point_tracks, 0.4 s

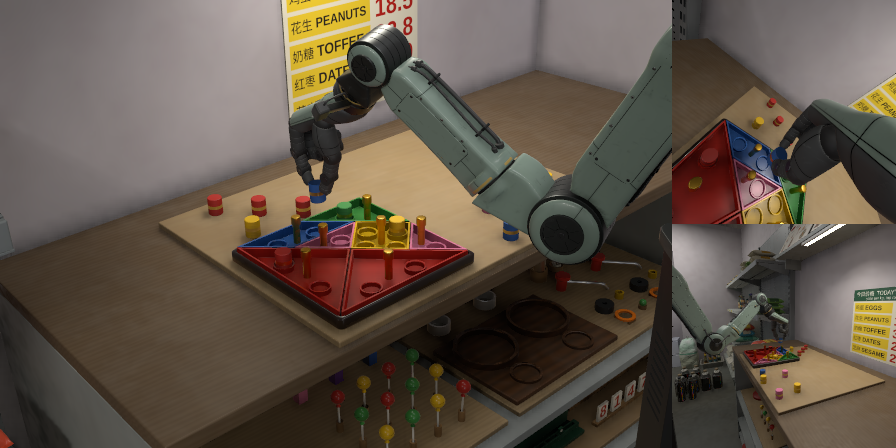R -29 -70 1419, 2 87 49, -63 -37 68, 9, tips 20 37 149, 21 79 150, 8 53 80, -13 50 71. Base. Camera 726, -4 -89 -46
0: (314.4, 108.0, 1.360)
1: (322.6, 181.9, 1.409)
2: (311.1, 175.6, 1.429)
3: (0.020, 0.037, 0.149)
4: (0.021, 0.079, 0.150)
5: (0.008, 0.053, 0.080)
6: (-0.013, 0.050, 0.071)
base: (0.000, 0.000, 0.000)

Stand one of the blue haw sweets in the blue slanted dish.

0: (273.5, 139.1, 1.361)
1: (280.7, 210.7, 1.414)
2: (272.9, 206.2, 1.427)
3: (0.020, 0.042, 0.147)
4: (0.021, 0.074, 0.149)
5: (0.008, 0.053, 0.081)
